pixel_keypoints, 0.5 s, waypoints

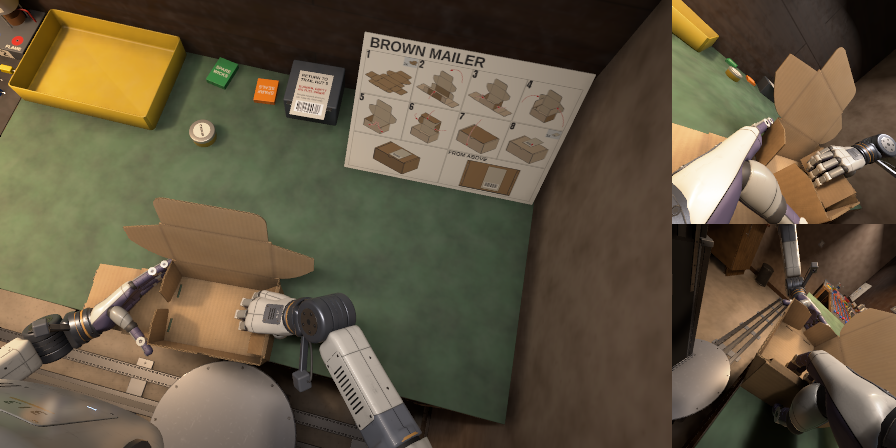R -129 203 949, -5 32 95, -98 -19 2, 40, tips 13 30 124, 22 85 124, 5 85 124, -16 84 119, -28 85 109. L -325 167 934, 96 26 0, -25 92 -30, 96, tips 20 31 114, 26 -142 99, 4 -145 109, -16 -138 104, -31 -125 82. Base. Camera 1871, 1 -33 -94

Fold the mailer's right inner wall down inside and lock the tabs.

R428640501444656501421650500t503500501i499493500m499492503r500500500l500500500 L271604508319673504341585506t512501499i498512511m500500500r500500500l491501500 B500501500
